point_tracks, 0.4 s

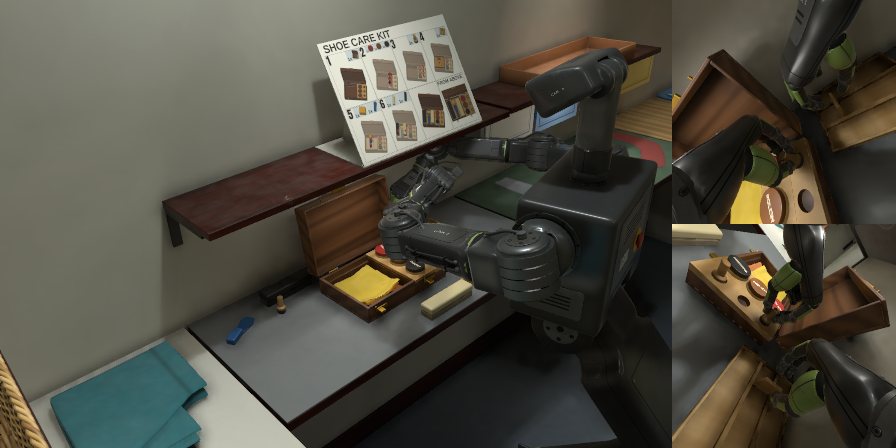R 200 -19 1769, -9 82 56, -76 31 -57, 28, tips 15 25 125, 23 69 125, 6 69 125, -10 41 66, -21 39 59. L 172 34 1654, -4 90 44, 78 30 -54, 5, tips 16 -36 124, 24 -57 125, 6 -54 125, -10 -43 56, -22 -42 51. Base. Camera 913, -6 -87 -48
0: (410.3, 180.9, 1.701)
1: (409.5, 213.8, 1.783)
2: (397.9, 218.9, 1.755)
3: (0.015, 0.025, 0.125)
4: (0.023, 0.069, 0.125)
5: (0.006, 0.069, 0.125)
6: (-0.010, 0.041, 0.066)
7: (-0.021, 0.039, 0.059)
10: (401.9, 195.0, 1.602)
11: (401.9, 236.9, 1.648)
12: (394.2, 234.0, 1.661)
13: (0.016, -0.036, 0.124)
14: (0.024, -0.057, 0.125)
15: (0.006, -0.054, 0.125)
16: (-0.010, -0.043, 0.056)
17: (-0.022, -0.042, 0.051)
base: (0.000, 0.000, 0.000)

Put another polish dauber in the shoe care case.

0: (410.3, 180.9, 1.701)
1: (409.5, 213.9, 1.783)
2: (398.0, 218.9, 1.755)
3: (0.015, 0.025, 0.124)
7: (-0.021, 0.039, 0.060)
10: (401.8, 197.7, 1.606)
11: (401.0, 239.1, 1.653)
12: (394.9, 236.8, 1.664)
13: (0.017, -0.046, 0.121)
14: (0.022, -0.049, 0.122)
15: (0.006, -0.051, 0.124)
16: (-0.011, -0.042, 0.056)
